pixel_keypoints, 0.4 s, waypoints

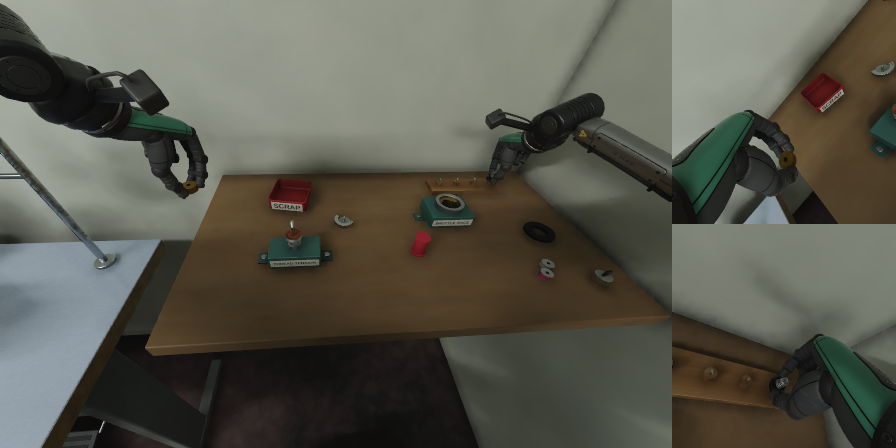R 389 -120 637, -2 68 73, 24 -71 66, 7, tips 16 31 124, 16 62 125, 7 45 63, -10 43 56, -22 42 51. L -236 -63 415, -4 73 68, -23 66 -72, 16, tips 15 -31 124, 23 -61 125, 6 -62 125, -10 -43 56, -22 -42 51. Base. Camera 1231, 3 -73 -68

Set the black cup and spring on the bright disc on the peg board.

R682358502657433498654421506t500495500i500504500m500500500r500500500l500500500 L321324500349445514357434488t501487496i499507498m500506498r500501500l501500500 B500500500
